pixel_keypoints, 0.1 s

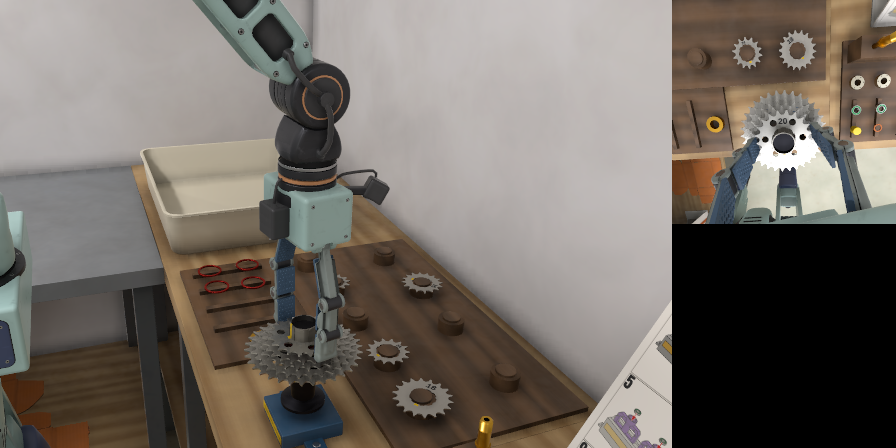R -38 121 778, -4 92 40, 55 35 -76, 83. Base. Camera 574, 3 -91 -41

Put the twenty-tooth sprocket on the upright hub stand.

R469513500445617505493684495 B500500500
